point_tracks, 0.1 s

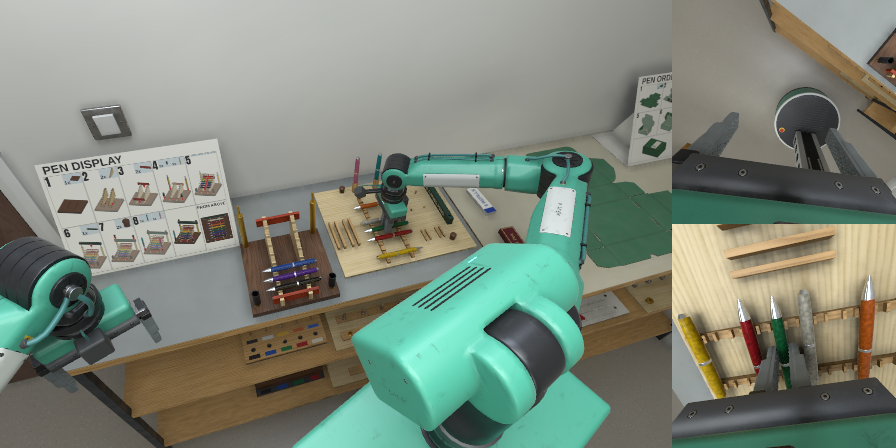R 146 5 1183, -4 66 75, -29 -72 63, 13. L -323 194 592, -4 66 75, 78 -45 44, 110. Camera 915, 4 -66 -75
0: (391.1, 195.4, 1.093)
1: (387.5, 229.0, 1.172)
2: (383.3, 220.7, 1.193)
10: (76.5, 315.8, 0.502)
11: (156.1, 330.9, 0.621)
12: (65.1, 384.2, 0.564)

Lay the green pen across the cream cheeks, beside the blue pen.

0: (391.1, 193.6, 1.088)
1: (387.2, 227.0, 1.169)
2: (383.5, 219.8, 1.187)
10: (76.6, 315.9, 0.502)
11: (156.2, 331.0, 0.620)
12: (65.2, 384.3, 0.564)
